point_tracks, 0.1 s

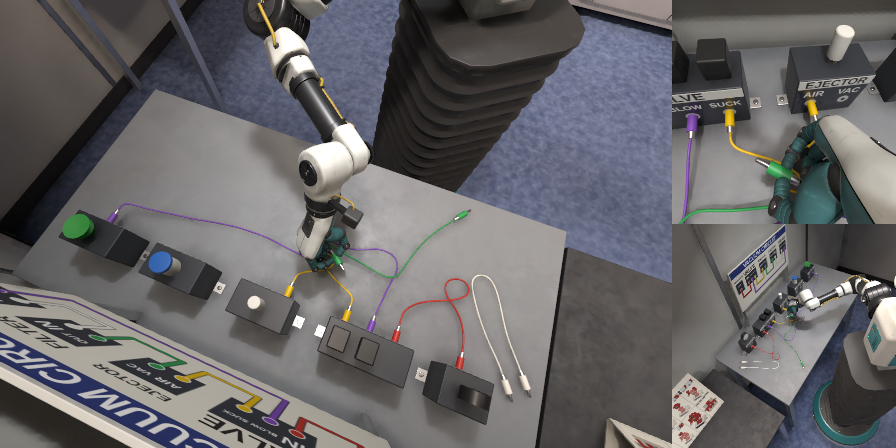R 1 74 654, 47 46 75, -75 66 7, 2, tips 18 34 106, 19 57 108, 7 46 62, -10 43 56, -22 42 51. Base. Camera 718, 0 -35 -94
0: (304.7, 232.9, 0.564)
1: (339.6, 254.1, 0.653)
2: (331.7, 260.9, 0.655)
3: (0.018, 0.034, 0.106)
4: (0.019, 0.057, 0.108)
5: (0.007, 0.046, 0.062)
6: (-0.010, 0.043, 0.056)
7: (-0.022, 0.042, 0.051)
base: (0.000, 0.000, 0.000)

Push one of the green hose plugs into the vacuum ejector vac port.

0: (286.0, 230.5, 0.583)
1: (318.5, 260.9, 0.664)
2: (310.3, 264.6, 0.668)
3: (0.019, 0.045, 0.101)
4: (0.021, 0.045, 0.101)
6: (-0.010, 0.043, 0.055)
